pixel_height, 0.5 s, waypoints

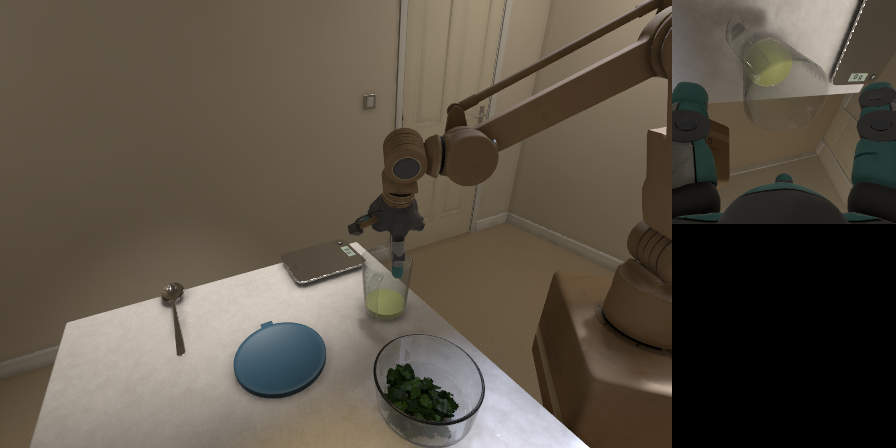R 107 370 654, -2 94 34, -4 -34 94, 133, tips 0 -80 120, 70 40 120, -70 40 120. Camera 582, -1 45 89, 100 3 0

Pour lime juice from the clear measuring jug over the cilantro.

R386258150i500500500m500500500
